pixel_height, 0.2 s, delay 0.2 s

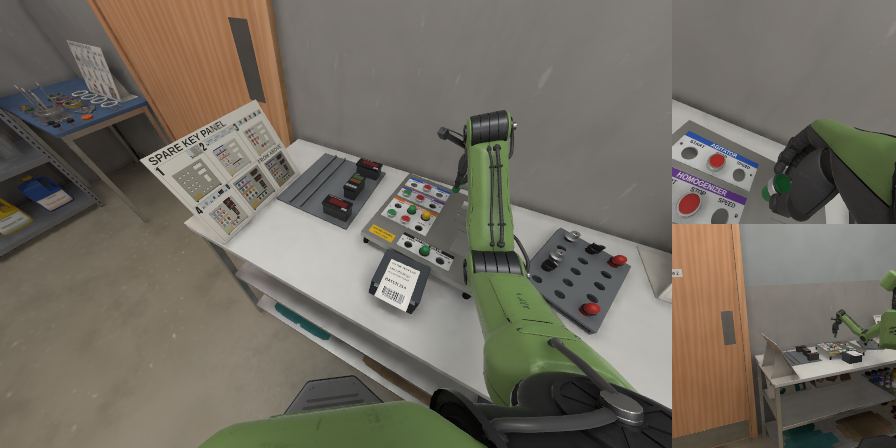R 365 419 522, -1 100 0, 70 1 71, 22, tips 14 28 125, 24 64 125, 7 66 126, -10 43 56. Base. Camera 583, 0 76 65, 100 0 0

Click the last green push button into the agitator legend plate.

R436168155500471501485t501515496i499495498m499492497r500500500 B500500500
